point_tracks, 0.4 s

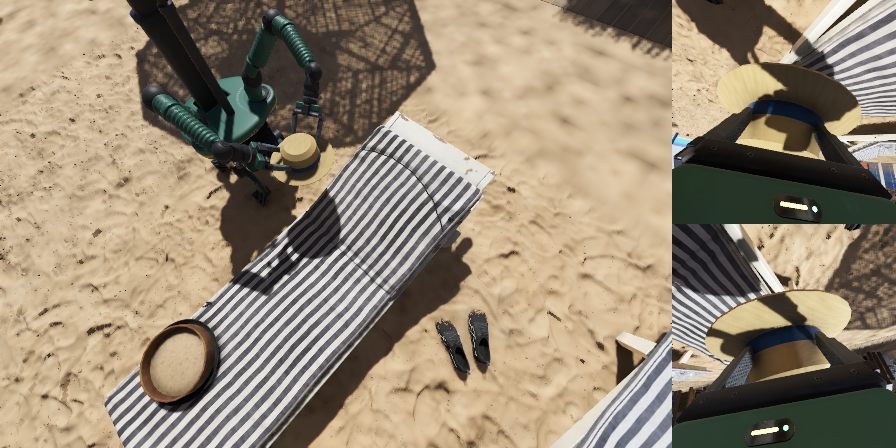R -232 -289 1056, 70 -9 71, -46 -81 36, 103. L -141 -390 1089, -19 90 39, 94 28 -18, 105. Base. Camera 1532, -7 -36 -93
0: (257.4, 154.7, 0.971)
1: (288.1, 168.0, 1.034)
2: (277.4, 148.0, 1.078)
10: (307.9, 108.9, 1.042)
11: (316.9, 140.4, 1.077)
12: (291.6, 134.6, 1.100)
base: (0.000, 0.000, 0.000)

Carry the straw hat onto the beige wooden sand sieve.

0: (259.0, 153.6, 0.974)
1: (289.6, 165.7, 1.038)
2: (278.2, 146.7, 1.081)
10: (306.9, 110.0, 1.041)
11: (315.0, 141.7, 1.076)
12: (290.4, 135.3, 1.099)
base: (-0.003, -0.013, 0.000)
